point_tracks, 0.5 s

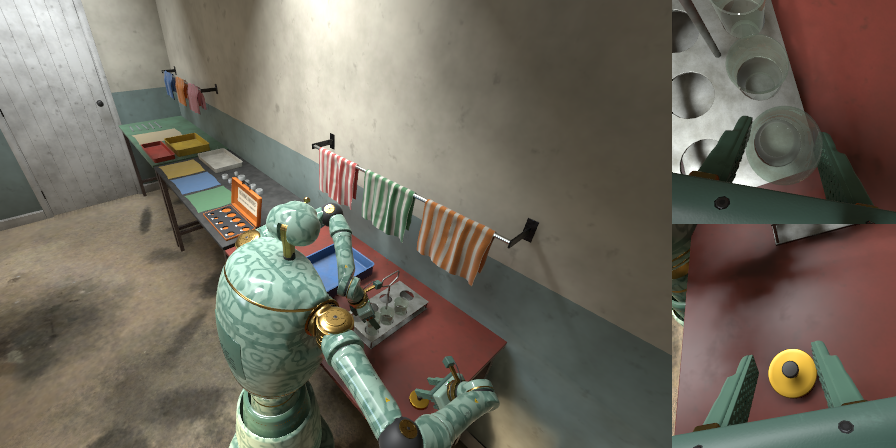R 278 506 1054, -46 28 84, 78 -33 54, 50. L 141 352 1260, 47 68 56, 19 54 -82, 57. Base. Camera 1084, 2 -84 -55
0: (453.8, 391.0, 0.953)
1: (417.3, 392.7, 1.035)
2: (431.7, 379.5, 1.073)
10: (359.2, 300.2, 1.192)
11: (376.2, 326.3, 1.228)
12: (370.2, 310.1, 1.292)
base: (0.000, 0.000, 0.000)

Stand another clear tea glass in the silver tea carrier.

0: (453.7, 391.0, 0.953)
1: (417.2, 392.6, 1.035)
2: (431.6, 379.4, 1.073)
10: (358.8, 302.7, 1.199)
11: (375.6, 328.2, 1.236)
12: (370.0, 312.8, 1.296)
